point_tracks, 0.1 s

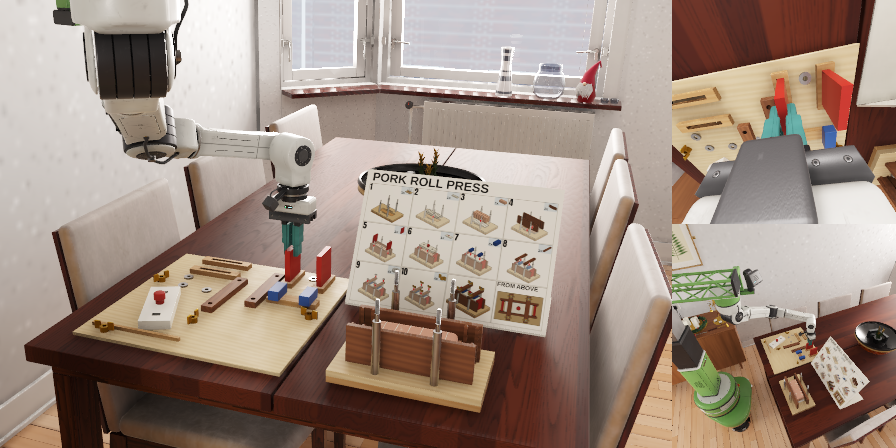R -97 57 1649, -2 94 34, 95 13 -30, 11. Base. Camera 694, 2 -94 -33
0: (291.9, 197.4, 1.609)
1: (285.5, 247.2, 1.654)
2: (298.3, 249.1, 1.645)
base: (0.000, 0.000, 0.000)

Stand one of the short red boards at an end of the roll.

0: (292.2, 187.3, 1.600)
1: (287.9, 238.0, 1.643)
2: (296.4, 239.3, 1.637)
